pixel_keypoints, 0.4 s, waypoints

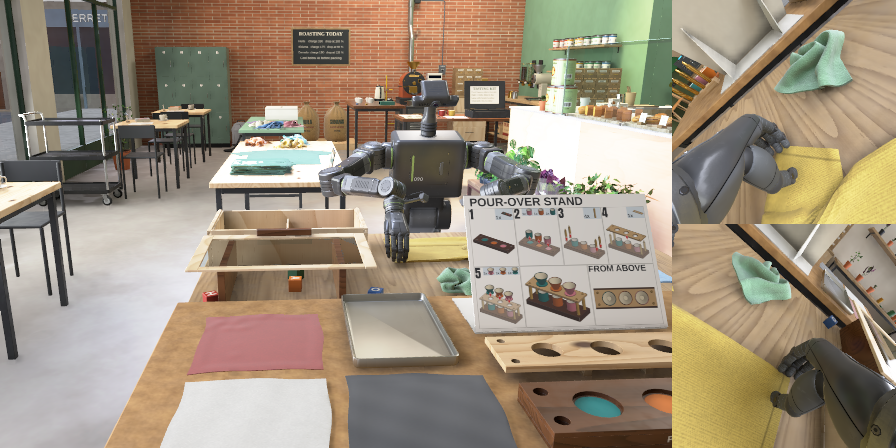R 204 101 1831, 0 97 23, 7 23 -97, 30, tips 15 24 125, 21 69 125, 4 70 125, -12 71 122, -28 73 109. L 494 114 1791, 0 97 23, -7 -23 97, 31, tips 15 -24 124, 21 -70 125, 4 -70 126, -12 -71 121, -28 -73 109. Base. Camera 1391, 0 -97 -26

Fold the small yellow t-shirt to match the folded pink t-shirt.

R564492500562544503565552498t500500500i500500500r500501500l500500500 L661498501655551503661559498t500500500i500500500m500500499r500500500l500500500 B500500500
